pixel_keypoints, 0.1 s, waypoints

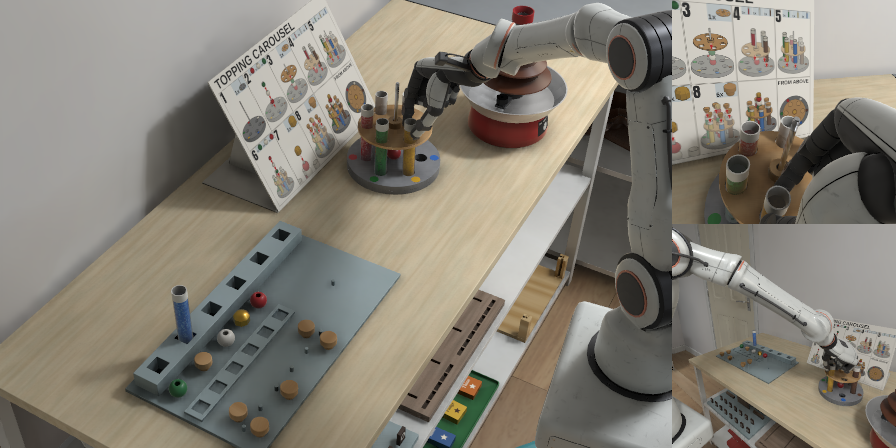R 155 -202 1983, -36 78 51, -33 -62 71, 10, tips 21 45 176, 22 88 178, 9 64 89, -15 61 79, -31 59 72. Base. Camera 1290, 0 -76 -66

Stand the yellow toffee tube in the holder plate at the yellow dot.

R599274500579357499572343501t500496500i499504500m500500500r500500500l501500500 B500500500
